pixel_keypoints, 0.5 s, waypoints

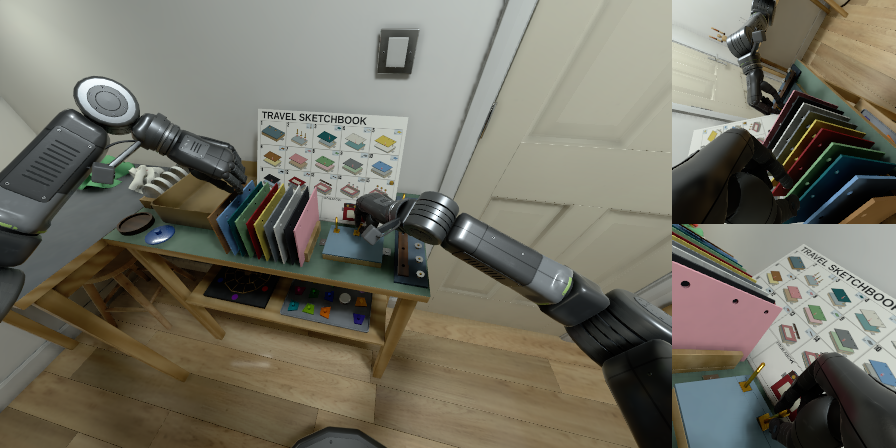R 63 5 578, -19 49 85, -44 -82 37, 0, tips 15 36 124, 16 55 126, 6 44 70, -10 41 62, -21 39 56. L -230 -78 504, 10 38 92, -98 -13 16, 1, tips 15 -35 124, 16 -58 126, 6 -43 75, -10 -40 66, -22 -39 60. Base. Head 4 33. Camera 1259, -1 -73 -68

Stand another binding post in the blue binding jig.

R530449531524504506518493517t500495500i499507500m500500501r500500501l500500500 L363394500393446501403447499t500500500i500499500m500500500r500500500l500500500 B500500500
